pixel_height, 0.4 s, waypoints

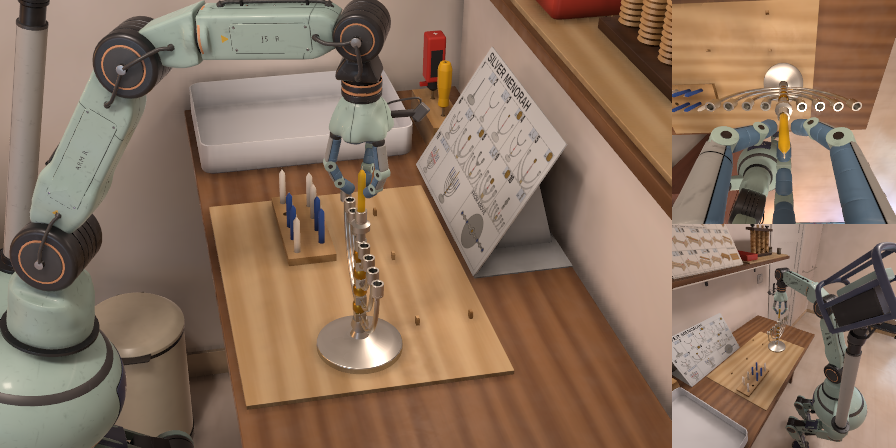R 36 875 1465, 0 100 -1, -35 0 -94, 19, tips 0 -17 146, 15 9 147, -15 9 146. Base. Camera 1201, 0 54 84, 100 0 0

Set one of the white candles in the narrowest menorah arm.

R358154372500500500508t500496501i503502500m496502501
